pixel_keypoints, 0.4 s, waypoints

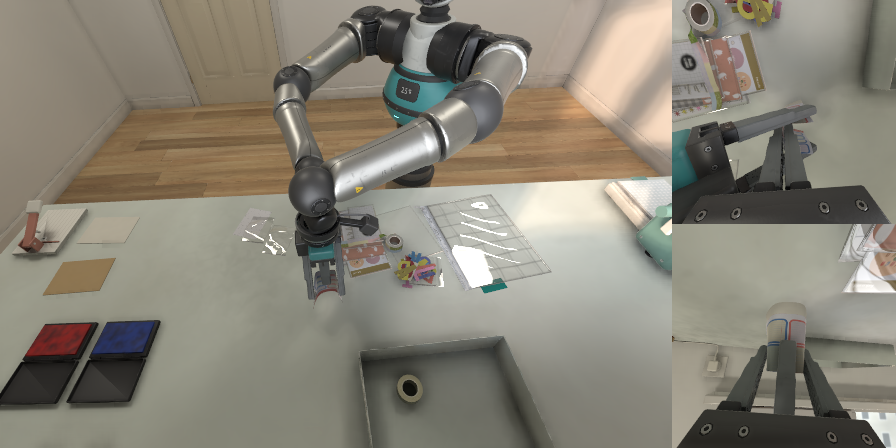R -18 127 578, 12 99 -11, 99 -12 3, 47. L -20 103 598, 5 65 76, 11 75 -65, 2. Camera 584, -5 -66 -75

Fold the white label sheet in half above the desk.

R482505498474600501506595500 L484521503490586498489569504
